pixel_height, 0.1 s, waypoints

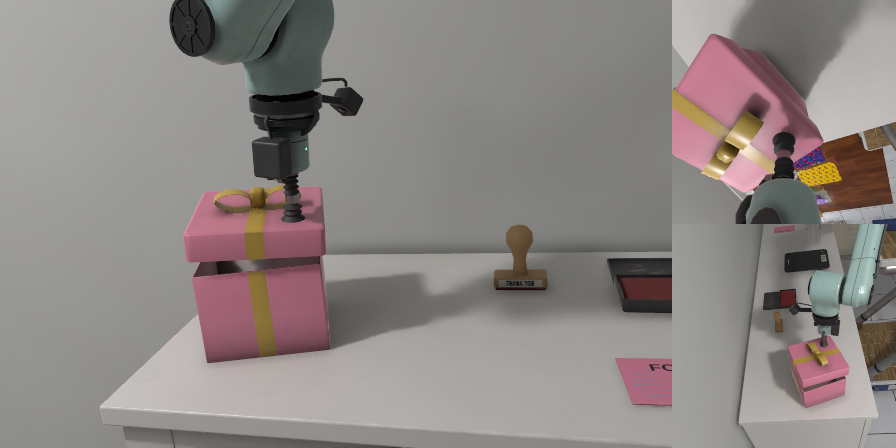R -63 180 638, -7 99 7, 88 10 -46, 0. Camera 320, -3 28 96, 99 10 0

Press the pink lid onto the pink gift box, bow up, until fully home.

R293223134500500500500
